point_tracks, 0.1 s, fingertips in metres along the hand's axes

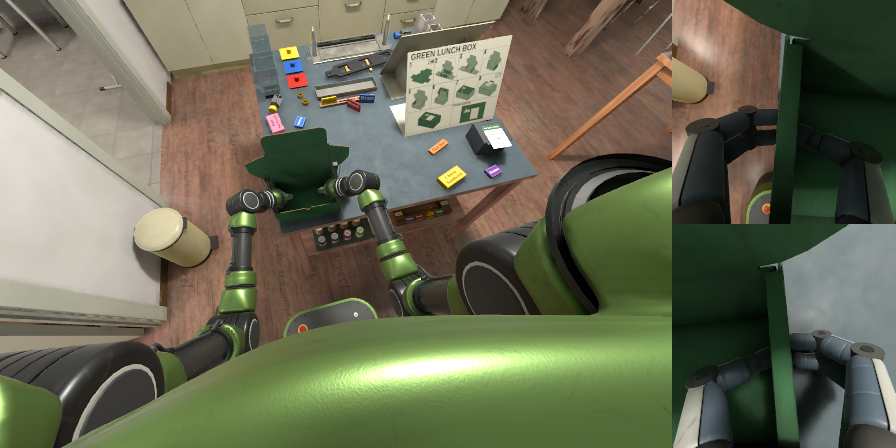R -9 -138 949, -10 -14 99, 98 -19 8, 6, tips 0 -10 126, 12 12 128, -12 15 129. L -222 -94 930, -13 -11 99, 98 -19 10, 4, tips 0 10 126, 12 -11 129, -12 -11 128. Base. Camera 822, 0 -41 -91
0: (336.0, 186.8, 0.831)
1: (329.3, 187.7, 0.948)
2: (336.0, 186.5, 0.950)
3 thumb: (0.000, -0.010, 0.126)
4 index: (0.012, 0.012, 0.128)
5 middle: (-0.012, 0.015, 0.129)
10: (272.1, 198.5, 0.812)
11: (279.2, 197.5, 0.932)
12: (272.9, 198.6, 0.929)
13 thumb: (0.000, 0.010, 0.126)
14 index: (0.012, -0.011, 0.129)
15 middle: (-0.012, -0.011, 0.128)
base: (0.000, 0.000, 0.000)

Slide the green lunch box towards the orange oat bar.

0: (336.0, 189.7, 0.846)
1: (329.7, 190.4, 0.964)
2: (335.8, 189.3, 0.966)
3 thumb: (0.000, -0.008, 0.127)
4 index: (0.012, 0.007, 0.129)
10: (272.5, 200.2, 0.818)
11: (279.1, 198.8, 0.938)
12: (273.8, 199.7, 0.936)
13 thumb: (0.000, -0.005, 0.115)
14 index: (0.012, 0.004, 0.121)
15 middle: (-0.012, -0.001, 0.122)
